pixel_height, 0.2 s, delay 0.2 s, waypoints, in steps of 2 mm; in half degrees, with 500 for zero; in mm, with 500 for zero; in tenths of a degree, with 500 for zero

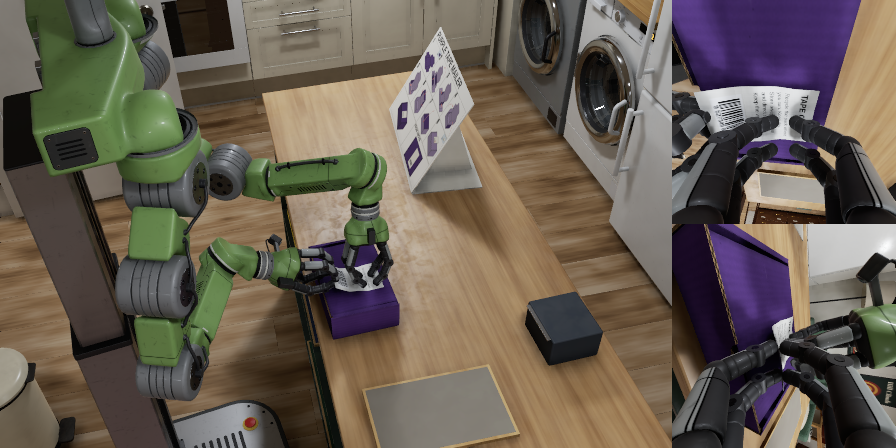R -71 1138 1141, 87 44 23, 45 -89 1, 1, tips 18 -14 144, 18 3 141, -18 5 142, -18 -9 144. L 7 1151 1142, -1 96 -26, 97 7 24, 10, tips 19 13 146, 18 -14 146, -18 -15 146, -18 15 146. Base. Camera 2112, -4 66 75, 100 5 0

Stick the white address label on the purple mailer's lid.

R328274487499499500506t500500501i500505503m500503502r500499501 L366279475499500502527t501518505i500491502m500500500r500500500 B500500500
